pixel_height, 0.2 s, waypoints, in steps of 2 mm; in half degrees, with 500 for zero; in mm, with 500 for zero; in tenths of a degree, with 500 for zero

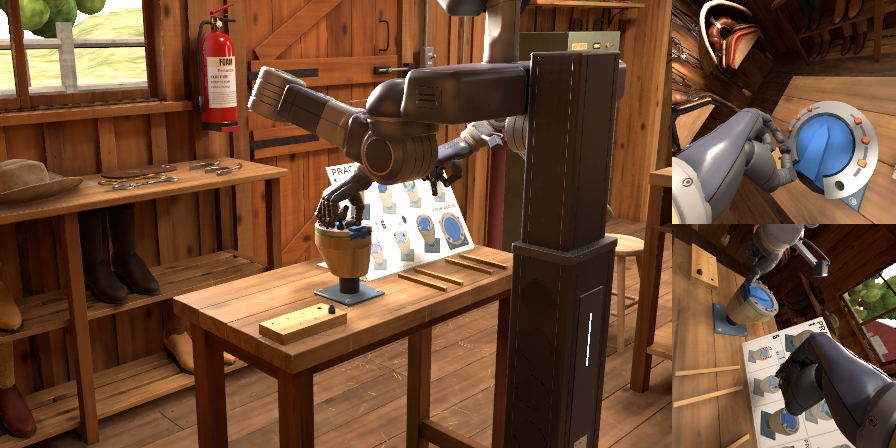R 238 376 1761, -17 97 19, -98 -16 -6, 0, tips 21 44 80, 17 48 125, 7 44 74, -10 40 66, -22 39 60. L 6 427 1593, 0 100 0, 99 0 12, 9, tips 18 -30 106, 18 -64 108, 6 -43 74, -10 -41 65, -22 -39 60. Base. Camera 1394, 0 25 97, 100 1 0

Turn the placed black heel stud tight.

R435190509500499501500t500500500i500500500m500500500r500500500l500500500 L339229483500518500495t500496498i501508498m500500499r500500500l501499499 B501500500
